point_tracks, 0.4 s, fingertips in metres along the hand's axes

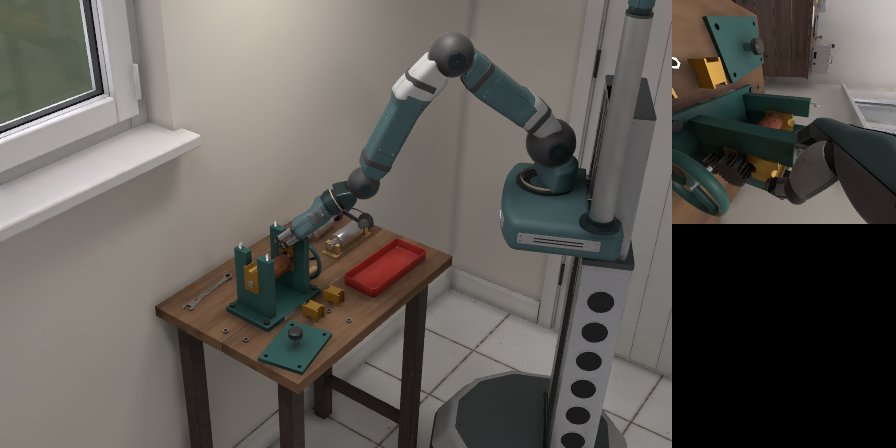R -119 34 2087, -59 34 73, -61 41 -68, 23, tips 16 27 124, 24 65 126, 6 65 125. Base. Camera 1266, 0 -85 -52
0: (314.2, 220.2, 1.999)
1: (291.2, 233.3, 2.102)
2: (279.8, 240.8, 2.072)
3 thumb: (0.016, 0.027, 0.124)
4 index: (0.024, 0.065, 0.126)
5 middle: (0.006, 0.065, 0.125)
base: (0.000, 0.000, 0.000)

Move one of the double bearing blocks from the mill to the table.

0: (314.1, 198.9, 1.969)
1: (288.8, 214.5, 2.067)
2: (281.3, 219.2, 2.048)
3 thumb: (0.018, 0.053, 0.115)
4 index: (0.021, 0.050, 0.121)
5 middle: (0.006, 0.054, 0.120)
